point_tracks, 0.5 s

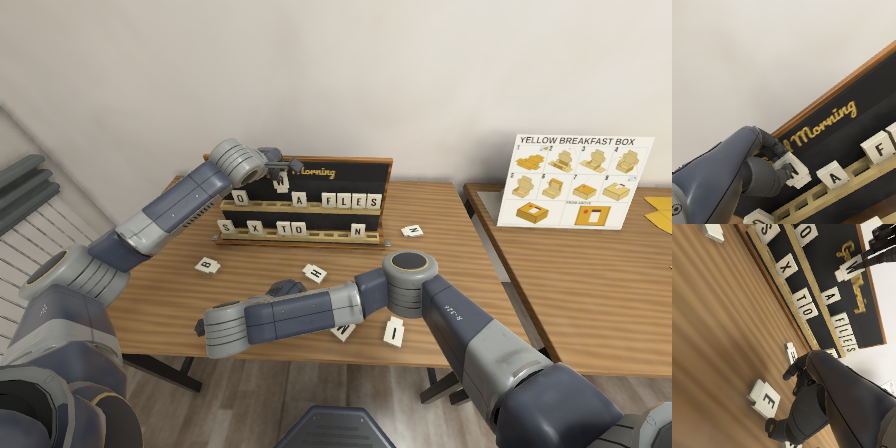R -98 212 588, 37 64 67, 1 -72 69, 38, tips 15 10 124, 15 83 125, 6 43 74, -10 40 66, -21 39 60. L -160 -126 673, 2 42 91, -3 91 -42, 4, tips 18 -51 120, 22 -69 127, 4 -69 126, -10 -40 67, -21 -39 59. Base. Camera 1418, 0 -69 -72
0: (267.2, 287.1, 0.508)
1: (293.3, 322.0, 0.568)
2: (296.3, 298.7, 0.608)
3: (0.015, 0.010, 0.124)
4: (0.015, 0.083, 0.125)
5: (0.006, 0.043, 0.074)
6: (-0.010, 0.040, 0.066)
7: (-0.021, 0.039, 0.060)
10: (265.8, 147.7, 0.564)
11: (277.1, 181.4, 0.668)
12: (278.2, 174.4, 0.678)
13: (0.018, -0.051, 0.120)
14: (0.022, -0.069, 0.127)
15: (0.004, -0.069, 0.126)
16: (-0.010, -0.040, 0.067)
17: (-0.021, -0.039, 0.059)
base: (0.000, 0.000, 0.000)

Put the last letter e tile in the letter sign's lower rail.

0: (268.9, 291.7, 0.519)
1: (294.3, 325.3, 0.579)
2: (297.1, 302.3, 0.620)
7: (-0.021, 0.040, 0.059)
10: (269.5, 162.5, 0.589)
11: (279.5, 190.6, 0.696)
12: (280.7, 184.6, 0.704)
13: (0.018, -0.067, 0.111)
14: (0.021, -0.057, 0.124)
15: (0.004, -0.062, 0.124)
16: (-0.010, -0.041, 0.066)
